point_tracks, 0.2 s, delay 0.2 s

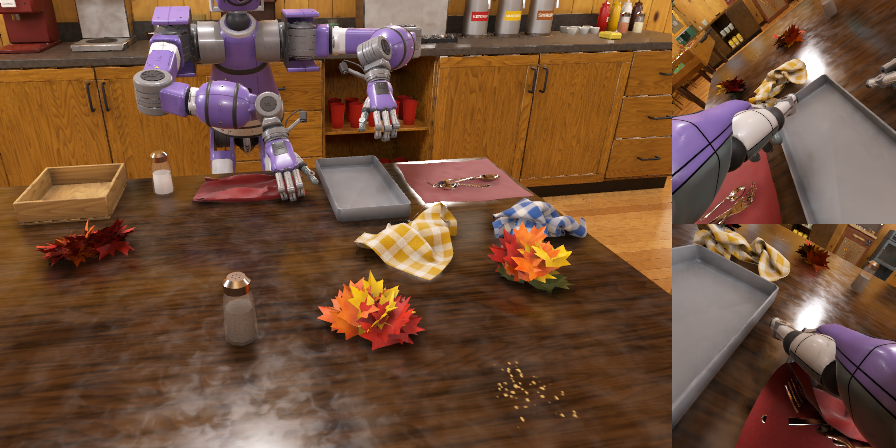R -99 -75 1300, 18 87 45, 18 43 -89, 0, tips 64 95 80, 23 81 105, 5 84 111, -14 79 106. L 103 -219 1329, 0 90 43, -18 -42 89, 0, tips 64 -96 80, 23 -81 105, 5 -84 111, -13 -78 106. Base. Camera 1258, 0 -90 -44
0: (284.4, 147.7, 1.245)
1: (294.6, 191.5, 1.308)
2: (295.5, 194.5, 1.291)
3: (0.064, 0.095, 0.080)
4: (0.023, 0.081, 0.105)
5: (0.005, 0.084, 0.111)
6: (-0.014, 0.079, 0.106)
10: (376.9, 89.0, 1.277)
11: (374.5, 135.7, 1.338)
12: (376.5, 137.9, 1.320)
13: (0.064, -0.096, 0.080)
14: (0.023, -0.081, 0.105)
15: (0.005, -0.084, 0.111)
16: (-0.013, -0.078, 0.106)
base: (0.000, 0.000, 0.000)

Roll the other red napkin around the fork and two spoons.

0: (283.5, 142.1, 1.248)
1: (293.6, 186.1, 1.311)
2: (294.5, 189.0, 1.294)
4: (0.023, 0.080, 0.105)
5: (0.004, 0.085, 0.112)
6: (-0.013, 0.079, 0.106)
10: (376.9, 88.9, 1.277)
11: (374.5, 135.6, 1.337)
12: (376.5, 137.8, 1.320)
13: (0.064, -0.095, 0.080)
16: (-0.013, -0.079, 0.106)
